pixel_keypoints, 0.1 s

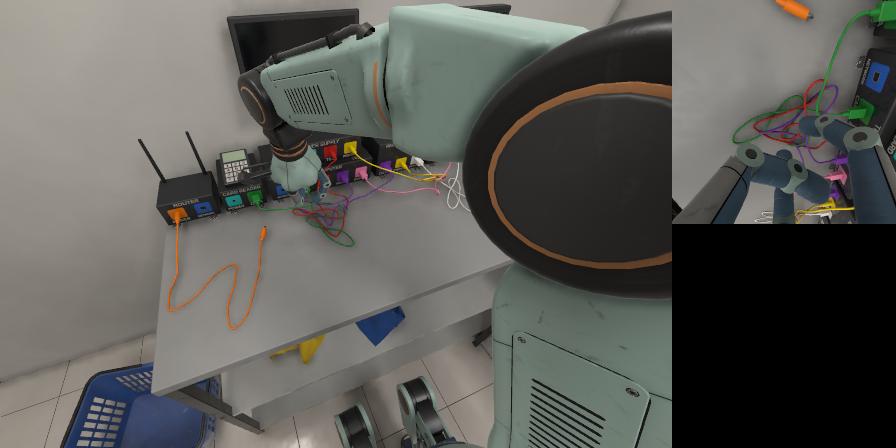R -68 -50 569, 6 51 86, 18 -85 49, 35, tips 0 28 102, 21 12 147, -21 12 147. Base. Head -21 47. Camera 490, 0 -68 -73

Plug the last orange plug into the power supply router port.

R430421505442492505447462505t500500500i500500500m500500500
